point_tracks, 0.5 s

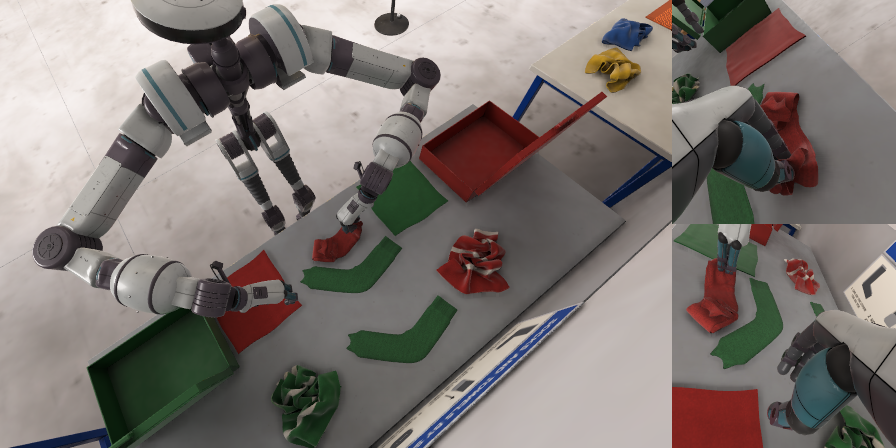R -188 237 1015, 7 42 90, 98 -20 2, 40, tips 21 28 153, 30 88 154, 6 88 154. L 64 -6 1211, 17 36 92, 76 -64 10, 0, tips 19 -48 154, 25 -68 155, 5 -65 155. Base. Camera 1988, -7 -42 -90
0: (265.9, 288.5, 0.906)
1: (266.5, 299.4, 1.014)
2: (285.2, 295.6, 1.015)
3: (0.021, 0.028, 0.153)
4: (0.030, 0.088, 0.154)
5: (0.006, 0.088, 0.154)
10: (347.6, 208.7, 1.100)
11: (353.9, 219.7, 1.212)
12: (349.9, 223.0, 1.210)
13: (0.019, -0.048, 0.154)
14: (0.025, -0.068, 0.155)
15: (0.005, -0.065, 0.155)
base: (0.000, 0.000, 0.000)

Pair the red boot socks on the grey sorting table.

0: (265.9, 288.5, 0.907)
1: (266.5, 299.4, 1.015)
2: (285.1, 295.6, 1.016)
10: (335.6, 212.5, 1.073)
11: (346.1, 221.7, 1.182)
12: (341.8, 225.1, 1.183)
13: (0.025, -0.082, 0.139)
14: (0.029, -0.045, 0.145)
15: (0.007, -0.054, 0.150)
